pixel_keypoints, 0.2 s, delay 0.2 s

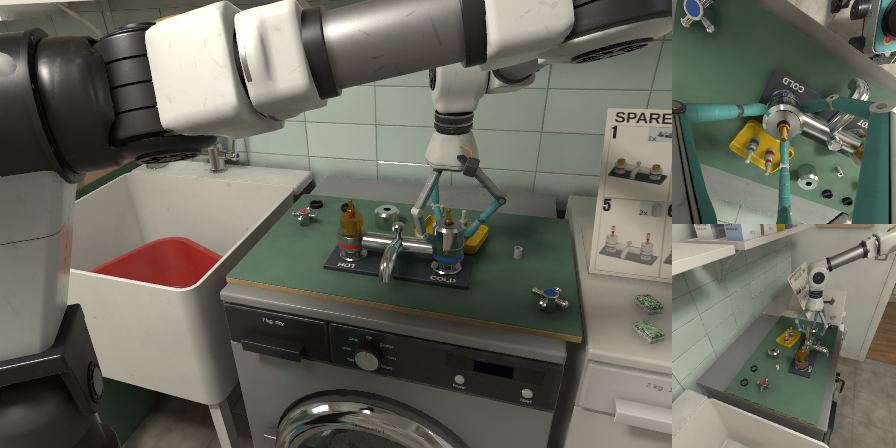R 199 28 863, 6 88 48, -93 -13 35, 53, tips 0 -33 178, 29 16 180, -27 17 180. Base. Camera 1383, -6 -88 -48

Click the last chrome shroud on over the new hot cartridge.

R614410486633510486588501488t500497508i501501506m498502506 B500500500
